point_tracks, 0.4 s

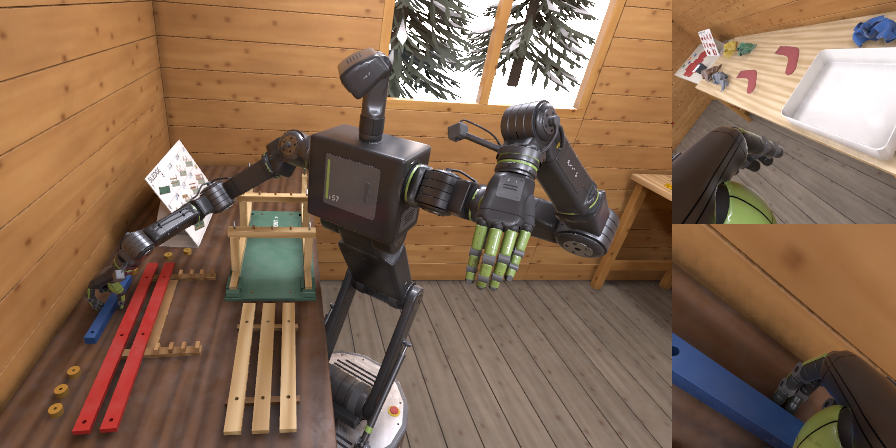R -648 232 1170, -7 87 49, -99 -2 -10, 39, tips 15 20 125, 24 73 126, 6 74 125, -10 40 66, -21 39 60. L 227 55 645, -8 88 48, 41 -41 82, 96, tips 15 12 123, 21 -106 124, 4 -106 125, -13 -107 122, -28 -104 102. Base. Camera 831, 7 -87 -48
0: (100.0, 270.1, 1.111)
1: (119.5, 304.2, 1.173)
2: (98.0, 304.1, 1.167)
3: (0.015, 0.020, 0.125)
4: (0.024, 0.073, 0.126)
5: (0.006, 0.074, 0.125)
6: (-0.010, 0.040, 0.066)
7: (-0.021, 0.039, 0.060)
10: (499.0, 188.2, 0.588)
11: (482.8, 241.6, 0.692)
12: (473.6, 276.8, 0.598)
13: (0.015, 0.012, 0.123)
14: (0.021, -0.106, 0.124)
15: (0.004, -0.106, 0.125)
16: (-0.013, -0.107, 0.122)
17: (-0.028, -0.104, 0.102)
base: (0.000, 0.000, 0.000)

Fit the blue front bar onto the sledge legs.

0: (100.2, 270.1, 1.111)
1: (117.6, 304.1, 1.173)
2: (100.4, 304.1, 1.168)
3: (0.015, 0.026, 0.125)
4: (0.024, 0.066, 0.126)
5: (0.006, 0.068, 0.125)
10: (499.1, 188.3, 0.588)
11: (482.8, 241.7, 0.692)
12: (473.7, 276.8, 0.598)
